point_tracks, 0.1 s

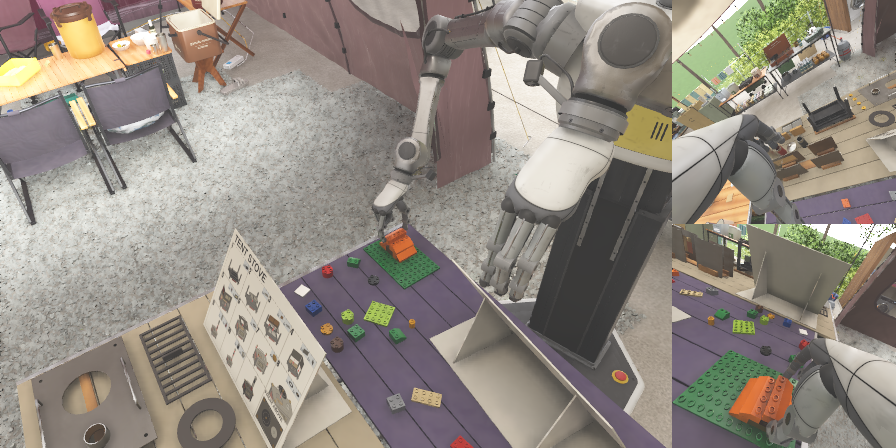R 167 25 1437, 21 85 48, -85 40 -35, 42, tips 12 10 134, 16 89 135, 7 49 68, -12 47 60. L 218 30 588, 8 74 67, 68 -53 51, 104, tips 9 10 133, 25 -112 135, 7 -113 135, -11 -113 131. Base. Camera 1057, -7 -74 -67
0: (386.8, 194.7, 1.380)
1: (402.0, 227.1, 1.448)
2: (384.5, 236.0, 1.426)
3: (0.012, 0.010, 0.134)
4: (0.016, 0.089, 0.135)
5: (0.007, 0.049, 0.068)
6: (-0.012, 0.047, 0.060)
10: (540.6, 164.9, 0.508)
11: (544.8, 220.4, 0.619)
12: (493.0, 279.2, 0.557)
13: (0.009, 0.010, 0.133)
14: (0.025, -0.112, 0.135)
15: (0.007, -0.113, 0.135)
16: (-0.011, -0.113, 0.131)
base: (0.000, 0.000, 0.000)

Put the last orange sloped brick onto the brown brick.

0: (386.1, 193.9, 1.364)
1: (400.5, 225.8, 1.437)
2: (382.0, 235.1, 1.414)
3: (0.012, 0.009, 0.134)
4: (0.016, 0.092, 0.135)
5: (0.007, 0.048, 0.068)
6: (-0.011, 0.046, 0.061)
10: (540.7, 165.1, 0.507)
11: (544.9, 220.5, 0.619)
12: (493.0, 279.3, 0.557)
